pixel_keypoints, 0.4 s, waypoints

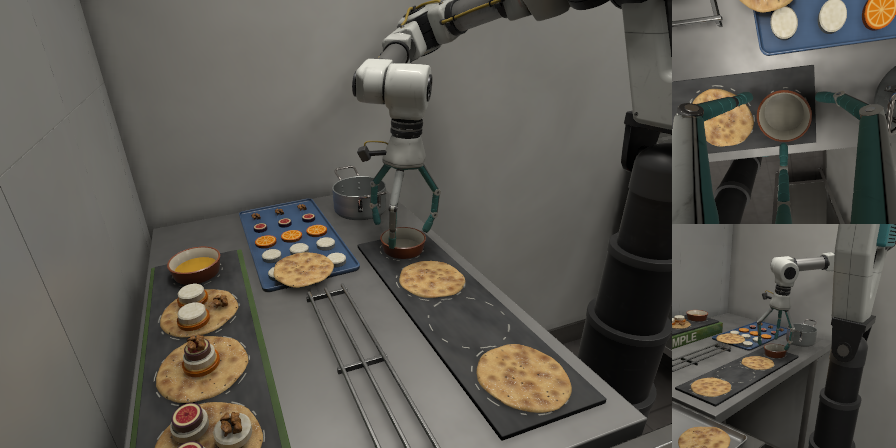R 131 12 927, -1 89 45, 32 -43 84, 107, tips 0 -60 199, 52 30 200, -52 29 200. Base. Camera 499, -7 -89 -45

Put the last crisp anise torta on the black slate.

R476449449465562435495505466t500485500i513507500m487508500 B500500500
